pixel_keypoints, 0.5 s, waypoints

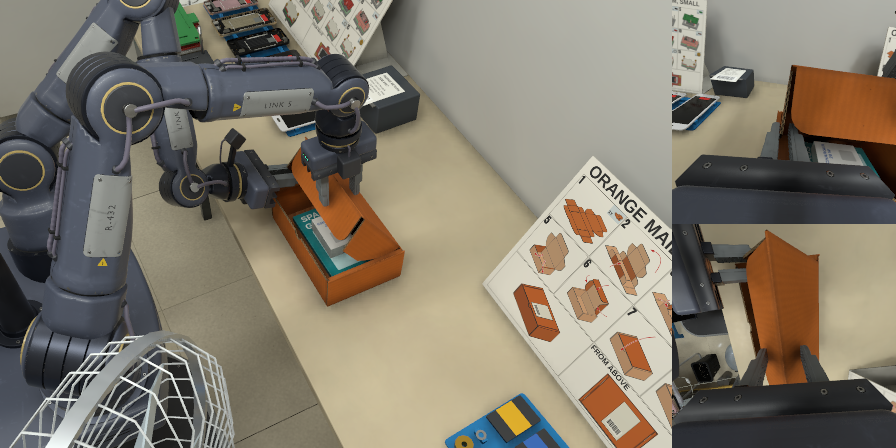R 6 -54 1105, 1 64 77, 89 -35 28, 46. L -68 -93 1219, 83 -14 54, 49 65 -58, 12. Base. Camera 977, 3 -65 -76

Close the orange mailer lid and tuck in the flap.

R502373501487461502519442501 L392436490457436488448416492 B500500500
